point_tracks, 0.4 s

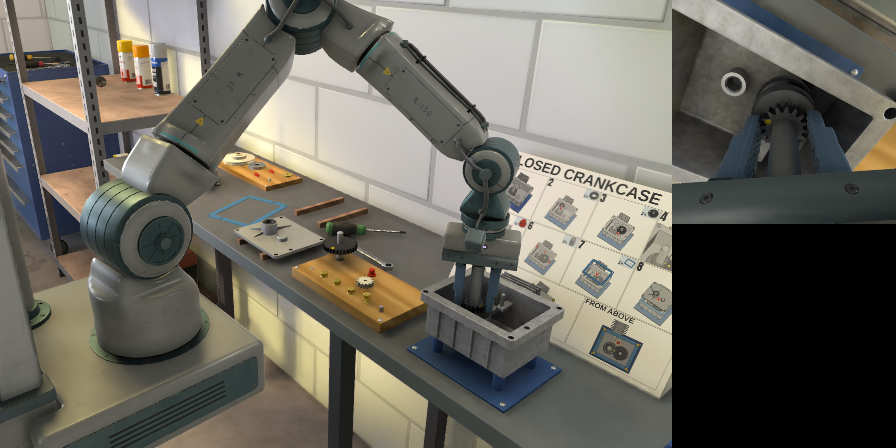R 219 121 913, -1 91 41, -96 -13 26, 37. Base. Camera 582, 2 -91 -40
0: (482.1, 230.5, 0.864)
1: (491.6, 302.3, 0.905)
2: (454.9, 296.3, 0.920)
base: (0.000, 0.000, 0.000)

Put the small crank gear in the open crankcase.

0: (482.0, 231.1, 0.864)
1: (496.4, 303.7, 0.904)
2: (450.1, 296.1, 0.923)
